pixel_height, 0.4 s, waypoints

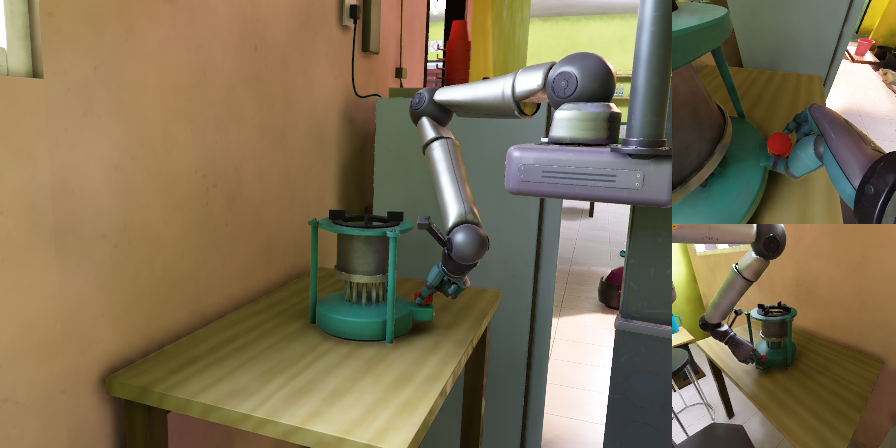R 209 395 1295, -47 82 33, 53 -3 85, 22, tips 16 21 124, 14 72 126, 6 45 63, -10 43 56, -22 41 51. Base. Camera 470, 0 18 98, 100 -2 0

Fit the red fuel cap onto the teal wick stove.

R424296074501500501512t500492500i501510500m500499506r500498504l501498505 B500500500
